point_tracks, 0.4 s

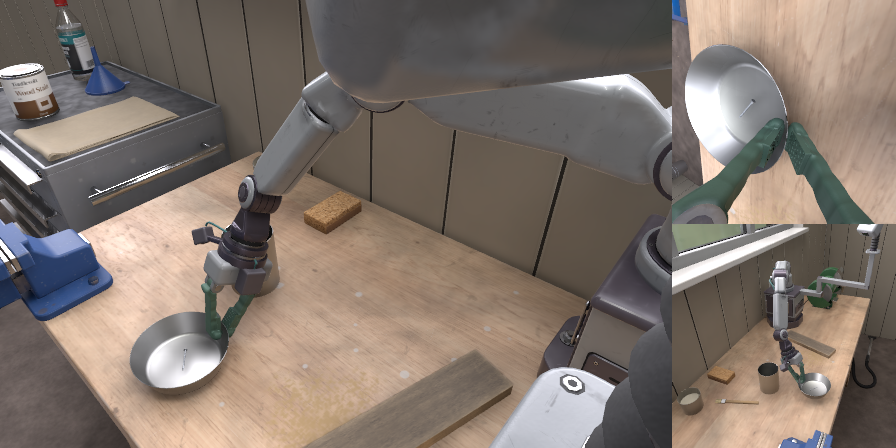R -172 154 706, -32 89 31, 72 2 69, 3. Camera 558, -3 -81 -58
0: (240.6, 256.2, 0.669)
1: (212.8, 327.3, 0.698)
2: (226.3, 325.3, 0.714)

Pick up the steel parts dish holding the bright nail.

0: (234.7, 221.2, 0.639)
1: (208.6, 296.6, 0.672)
2: (221.1, 295.0, 0.686)
